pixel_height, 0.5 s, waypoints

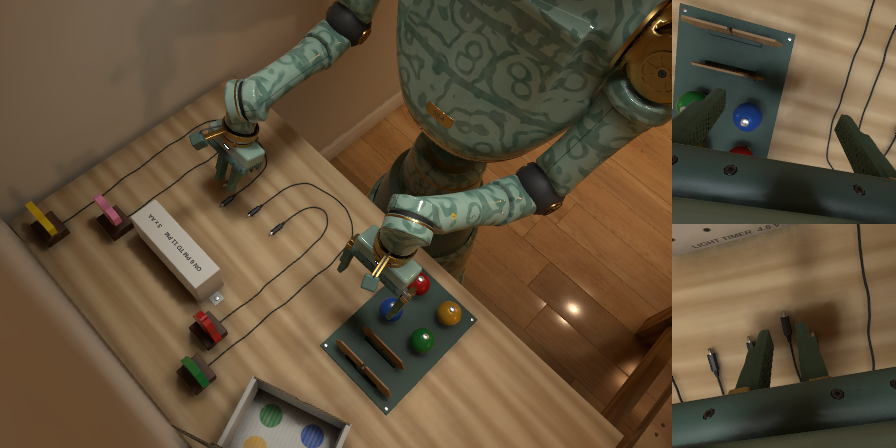R -137 1041 601, -24 94 -25, -71 0 70, 24. L 138 980 355, -19 96 -18, -70 0 71, 110. Base. Camera 1126, 7 90 44, 100 -8 0

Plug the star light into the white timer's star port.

R228197013507499494500 L367288146
